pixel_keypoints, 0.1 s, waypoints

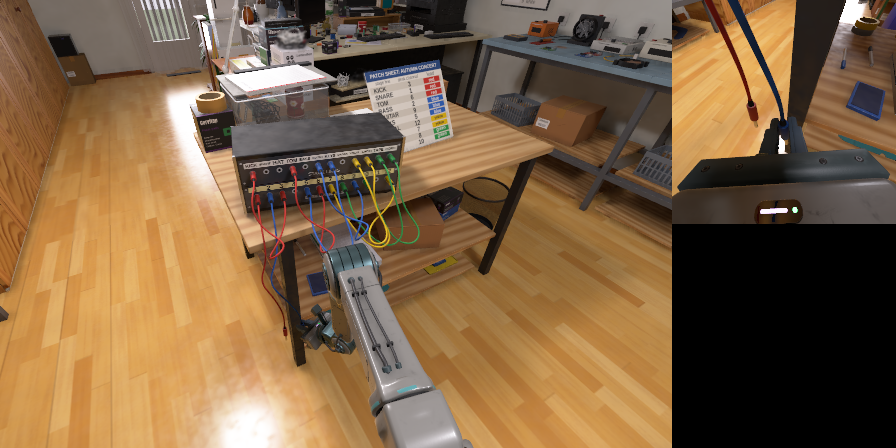R -112 336 1090, -64 8 76, 60 -57 56, 13. Base. Head -11 39. Camera 1317, 0 -78 -63

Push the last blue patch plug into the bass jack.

R502658461477656469480647461 B500500500 E496502
